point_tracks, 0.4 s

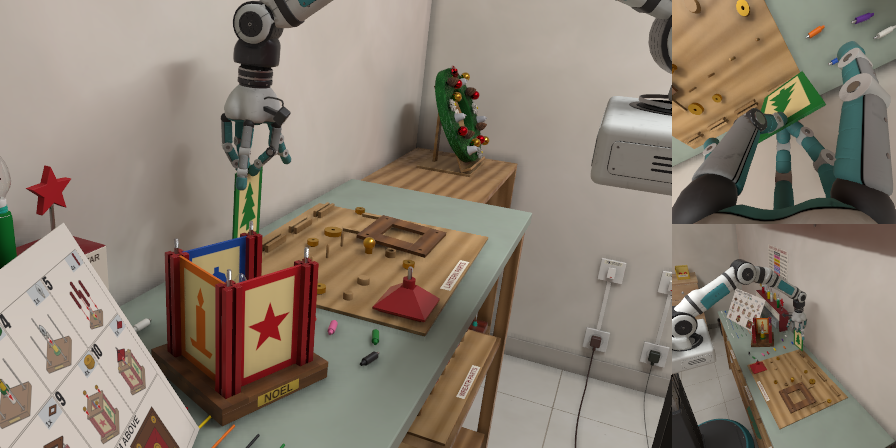R -156 -101 1161, -11 93 35, -94 -21 26, 0, tips 0 -7 145, 90 -30 145, 6 7 146, -6 7 146, -97 -32 142. Base. Camera 526, 6 -94 -34
0: (252.7, 100.7, 1.119)
1: (253.4, 168.0, 1.159)
2: (243.2, 165.9, 1.164)
3: (0.000, -0.007, 0.145)
4: (0.090, -0.030, 0.145)
5: (0.006, 0.007, 0.146)
6: (-0.006, 0.007, 0.146)
7: (-0.097, -0.032, 0.142)
base: (0.000, 0.000, 0.000)

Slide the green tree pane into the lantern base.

0: (261.7, 72.9, 1.006)
1: (268.1, 148.5, 1.049)
2: (247.3, 146.9, 1.046)
3: (0.000, 0.016, 0.127)
5: (-0.008, -0.011, 0.130)
6: (0.008, -0.011, 0.129)
7: (-0.100, -0.033, 0.140)
